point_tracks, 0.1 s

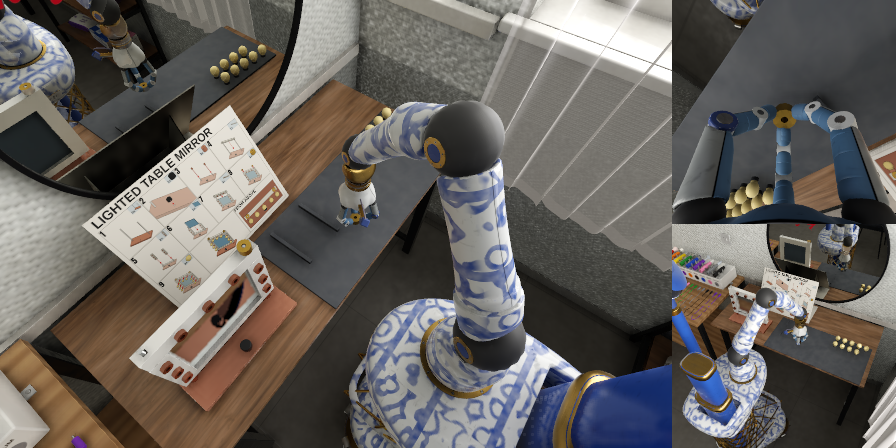R 52 -19 989, 1 52 86, -93 -30 20, 21, tips 0 -18 145, 16 9 145, -16 9 145. Base. Camera 905, 0 -51 -86
0: (356.4, 188.7, 0.887)
1: (361.9, 218.0, 0.985)
2: (347.5, 213.4, 0.993)
3: (0.000, -0.018, 0.145)
4: (0.016, 0.009, 0.145)
5: (-0.016, 0.009, 0.145)
base: (0.000, 0.000, 0.000)

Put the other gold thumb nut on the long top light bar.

0: (344.0, 184.2, 0.840)
1: (351.8, 214.9, 0.938)
2: (341.7, 214.1, 0.942)
3: (0.000, -0.003, 0.138)
4: (-0.004, -0.003, 0.133)
5: (0.005, -0.002, 0.133)
